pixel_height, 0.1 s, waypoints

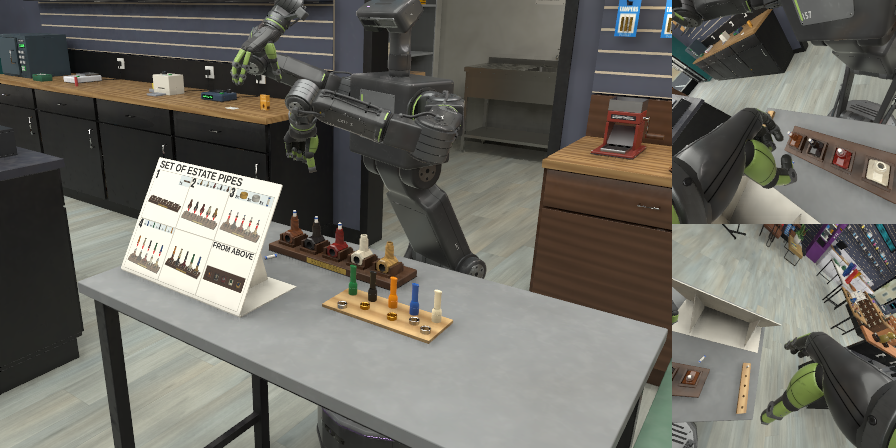R -206 194 1713, 0 100 0, -83 0 -55, 96, tips 15 -12 123, 21 106 124, 4 106 125, -13 107 122, -28 104 102. L -60 389 1486, 8 100 2, 17 1 -98, 12, tips 17 -28 106, 17 -67 108, 7 -43 75, -10 -40 66, -21 -39 59. Base. Camera 642, 0 34 94, 100 -1 0

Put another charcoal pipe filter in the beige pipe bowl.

R259078448500500500500 L300172245499490499499t500499500i500501500m500500500r500499499l500500500 B500500500
